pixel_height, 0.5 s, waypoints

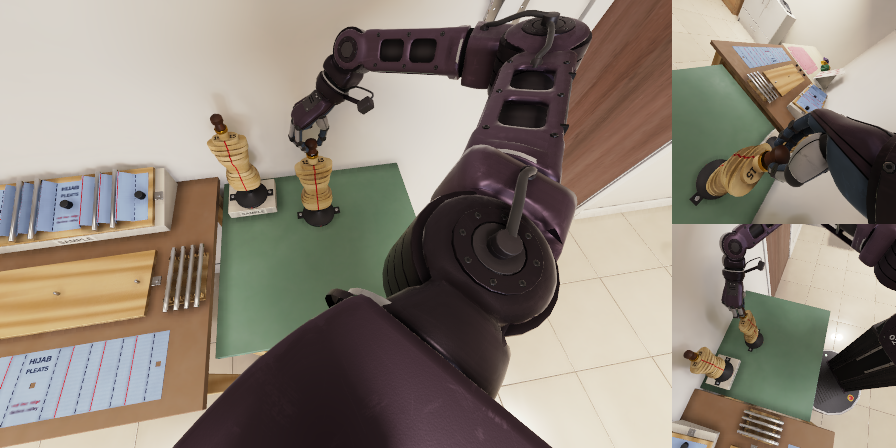R -55 436 448, -1 100 6, -95 1 -32, 20, tips 13 22 104, 21 54 105, 5 55 105, -8 34 51, -18 33 46. Base. Head -49 61. Camera 730, 0 87 49, 100 0 0

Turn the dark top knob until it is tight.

R310142295488604502485t501512497i499492498m500492498r500501496l500501498 B500500500 E501500
